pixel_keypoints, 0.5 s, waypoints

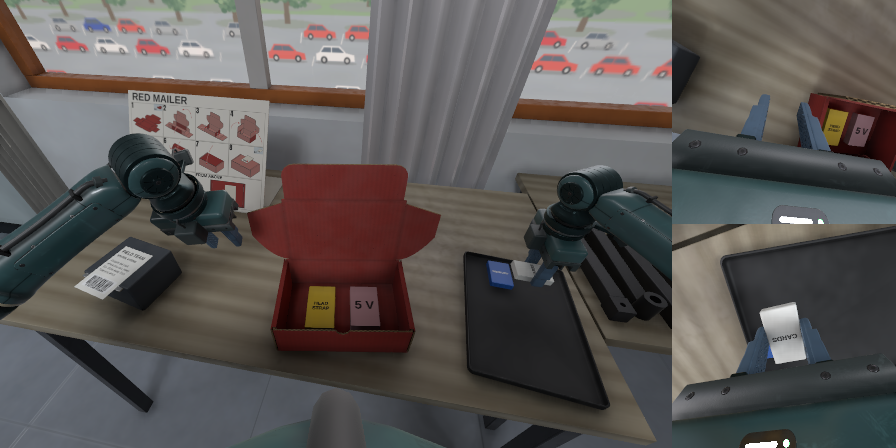R 403 96 604, 6 73 68, -19 68 -71, 39. L -202 29 540, 13 47 87, 99 -8 -10, 36. Base. Head 0 41. Camera 533, 0 -75 -66

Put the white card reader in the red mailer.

R674512371634555401653590413 L351470500 B500500500 E499500
